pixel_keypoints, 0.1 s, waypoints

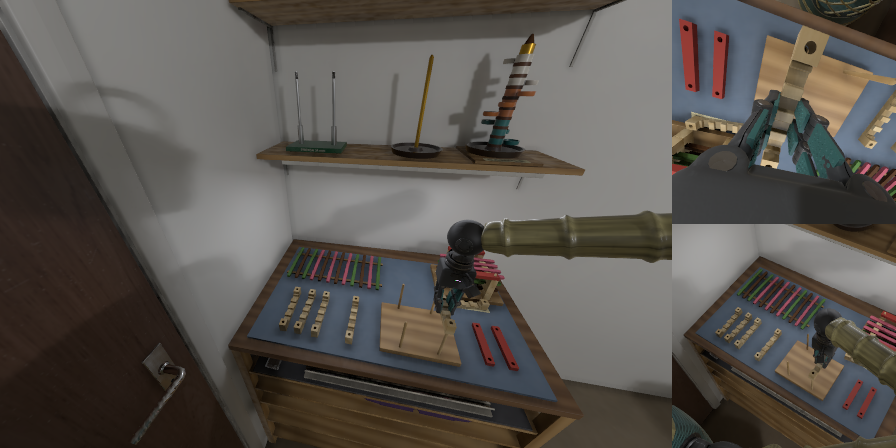R 317 232 655, 0 86 51, -98 -10 18, 22. Base. Camera 694, 0 -86 -51

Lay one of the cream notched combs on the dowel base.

R608606578605648572594645570 B500500500
